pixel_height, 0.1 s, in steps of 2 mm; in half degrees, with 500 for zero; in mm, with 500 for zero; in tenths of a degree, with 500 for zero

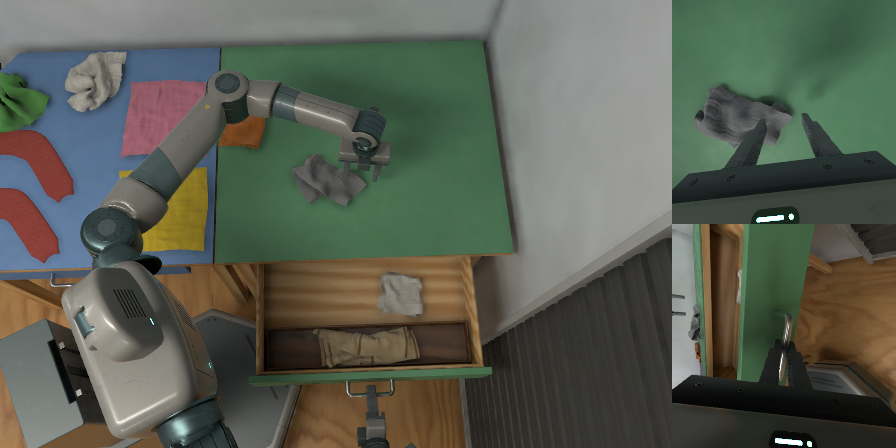R 105 1629 106, -2 61 79, 3 79 -61, 12. L 79 1472 672, -2 100 0, 100 2 -8, 65. Base. Camera 2357, 1 94 34, 100 -1 0

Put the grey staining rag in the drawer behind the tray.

R370392363500500500494 L361177435501500499496 B500500500
